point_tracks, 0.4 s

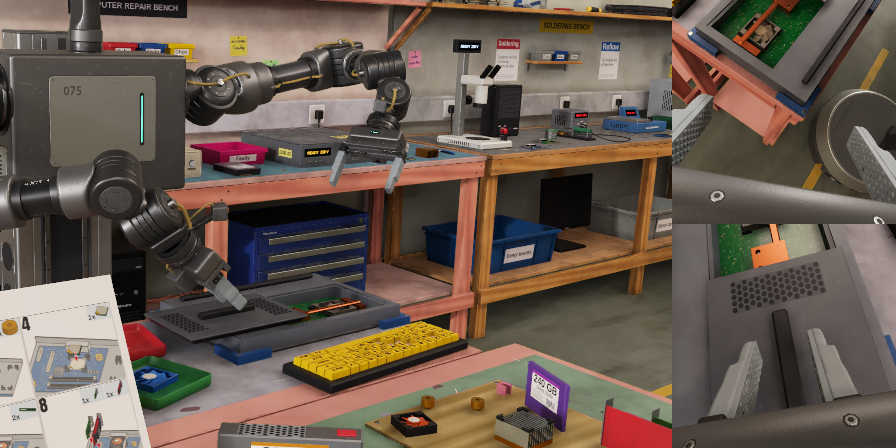R -173 120 1549, 51 62 60, 64 19 -75, 39. L 51 -82 1888, -32 84 -43, -90 -13 41, 110. Camera 1327, 5 -98 -22
0: (184.4, 252.5, 1.477)
1: (219.2, 292.1, 1.571)
2: (239.2, 301.1, 1.527)
10: (378.8, 133.2, 1.939)
11: (331.1, 177.9, 1.915)
12: (390.8, 185.5, 1.861)

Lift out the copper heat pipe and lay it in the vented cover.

0: (231.5, 239.9, 1.531)
1: (254.3, 281.4, 1.631)
2: (283.6, 293.5, 1.569)
10: (379.0, 133.5, 1.940)
11: (331.4, 178.1, 1.915)
12: (391.0, 185.7, 1.861)
